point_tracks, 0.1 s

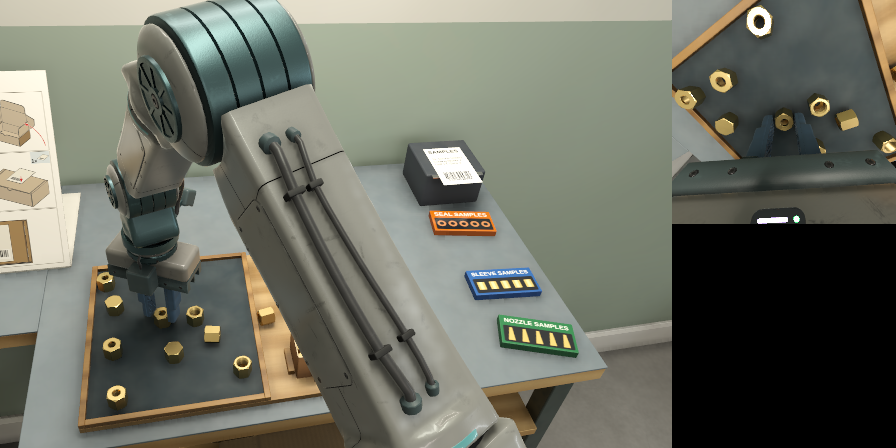R -248 121 859, -9 76 65, 97 21 -11, 26. Base. Camera 1509, 9 -76 -65
0: (151.5, 246.4, 0.781)
1: (145.4, 304.5, 0.861)
2: (175.5, 311.8, 0.856)
base: (0.000, 0.000, 0.000)

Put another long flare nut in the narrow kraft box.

0: (151.5, 246.4, 0.781)
1: (149.3, 305.4, 0.861)
2: (171.7, 310.9, 0.857)
